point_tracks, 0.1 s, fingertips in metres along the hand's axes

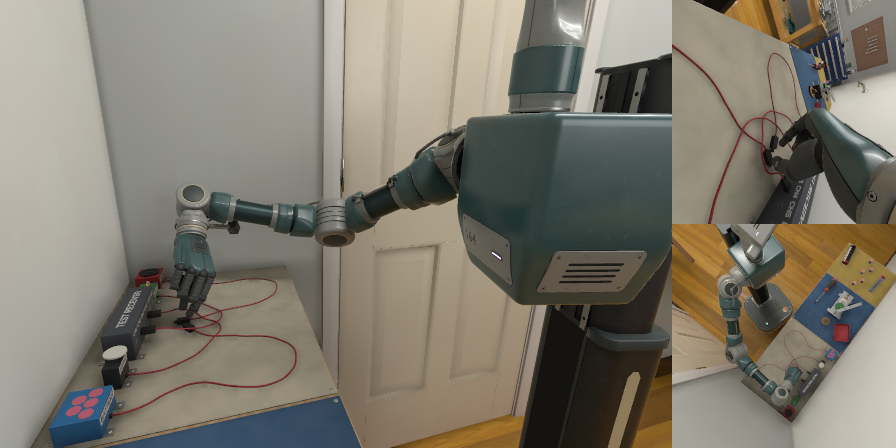R -290 162 673, -32 95 -4, 68 20 -71, 8, tips 15 30 124, 16 63 126, 6 43 74, -10 40 66, -22 39 59. Base. Camera 383, 1 -96 -28
0: (206.9, 247.8, 0.678)
1: (183.8, 303.6, 0.683)
2: (189.0, 308.8, 0.663)
3 thumb: (0.015, 0.030, 0.124)
4 index: (0.016, 0.063, 0.126)
5 middle: (0.006, 0.043, 0.074)
6 ring: (-0.010, 0.040, 0.066)
7 little: (-0.022, 0.039, 0.059)
base: (0.000, 0.000, 0.000)

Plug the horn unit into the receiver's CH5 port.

0: (207.6, 251.7, 0.681)
1: (184.6, 307.2, 0.686)
2: (189.9, 312.6, 0.666)
4 index: (0.016, 0.064, 0.125)
7 little: (-0.021, 0.039, 0.059)
